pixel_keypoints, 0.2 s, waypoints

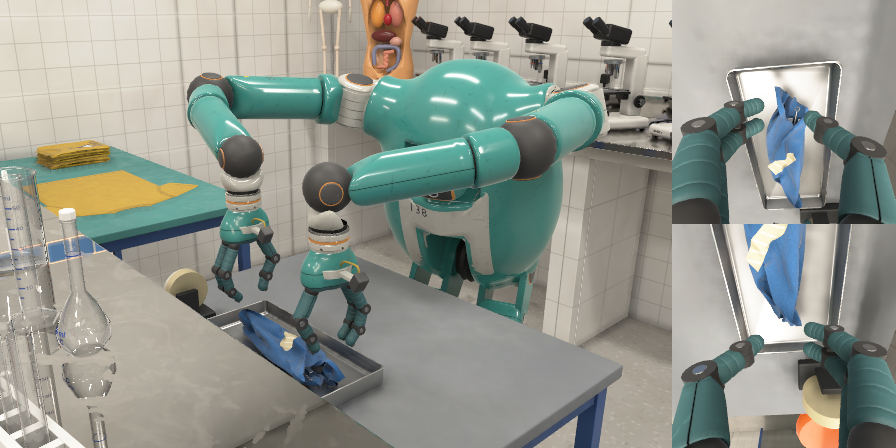R -154 111 1144, 1 95 31, -78 20 -59, 40, tips 0 -29 145, 12 28 147, -12 28 147. L -8 172 975, 1 95 31, -84 18 -51, 40, tips 0 29 145, 12 -28 146, -12 -28 147. Base. Camera 556, -1 -95 -31

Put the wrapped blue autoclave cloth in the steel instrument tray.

R414479513433569513402582511t500500500i500501500m500500500 L496559508483676510511663505t500495500i500505500m500505500 B500500500
